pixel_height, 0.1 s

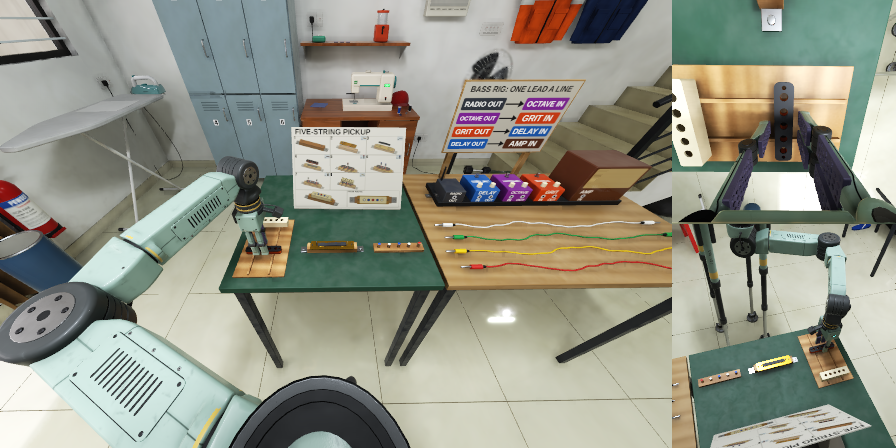R -227 509 467, 0 100 0, 2 0 -100, 35. Base. Camera 549, 0 67 74, 100 0 0

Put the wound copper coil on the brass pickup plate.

R262246026500500500500 B500500500
